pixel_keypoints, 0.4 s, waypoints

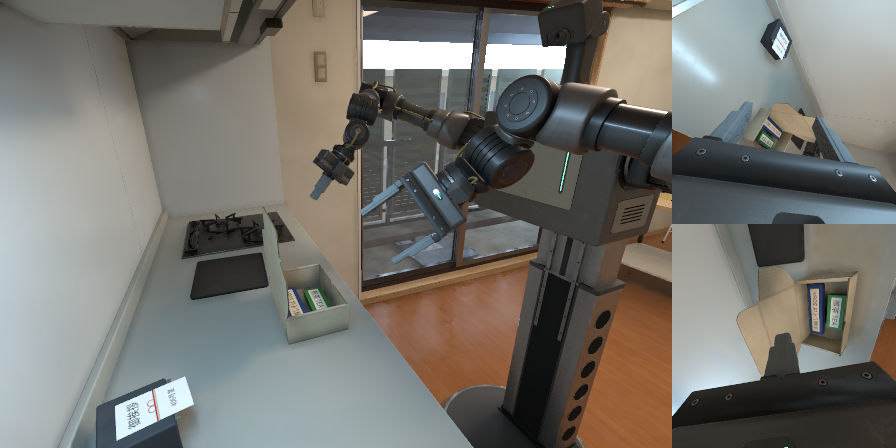R -59 -83 943, -56 83 -4, 71 50 50, 0. L 79 16 550, -78 56 27, -52 -83 21, 85. Base. Camera 557, -3 -94 -35

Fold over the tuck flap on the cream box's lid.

R490401481458441456462448456 L552483551477520488518582565 B500500500
